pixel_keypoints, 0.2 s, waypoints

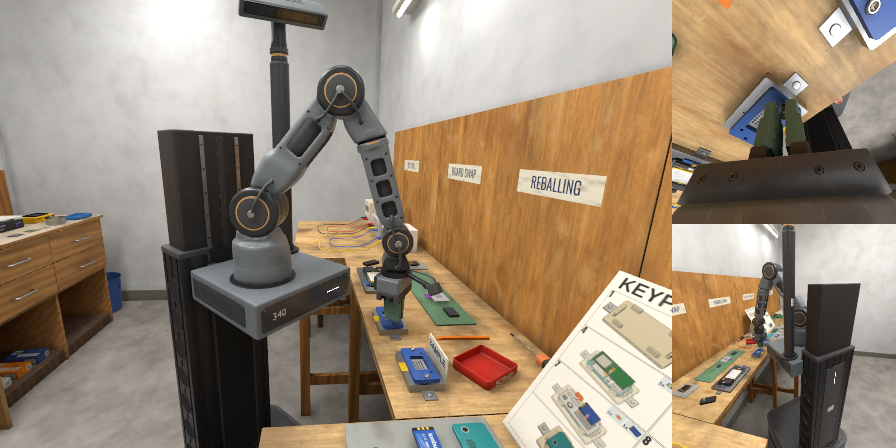R 140 218 775, 1 98 22, -53 19 -83, 8. Base. Camera 434, 1 -98 -22

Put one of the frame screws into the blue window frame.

R558566503557633499554639507 B500500500
